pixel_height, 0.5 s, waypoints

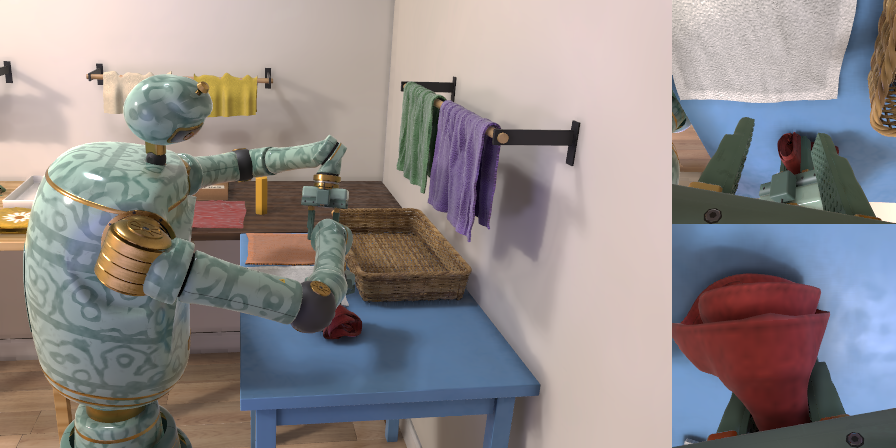R 10 699 1315, 0 100 1, -80 0 -60, 26. L -13 554 1498, -5 94 -34, 99 0 -17, 47. Base. Camera 715, 1 33 94, 100 -4 0

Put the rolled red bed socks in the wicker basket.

R327317031500506500498 L321236161 B500501500
